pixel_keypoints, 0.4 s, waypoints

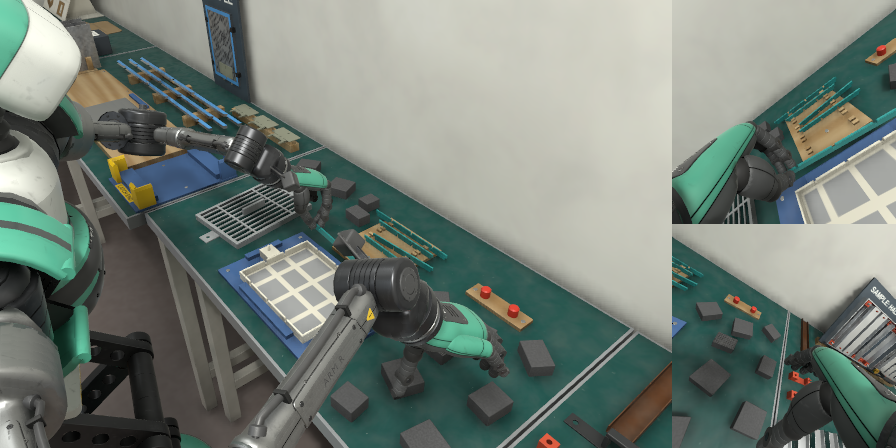R 130 182 652, 1 82 58, 91 -25 33, 96, tips 15 -12 123, 21 106 124, 4 106 125, -13 107 122, -28 104 102. L -39 -5 1025, 10 80 60, -79 42 -44, 0, tips 15 -39 124, 23 -52 125, 6 -53 124, -9 -41 58, -21 -39 53. Base. Camera 670, -2 -82 -58

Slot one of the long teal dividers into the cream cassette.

R614611500 L443444482449527482457520482t500493498i499505498m500503499r499499499l500499499 B500500500
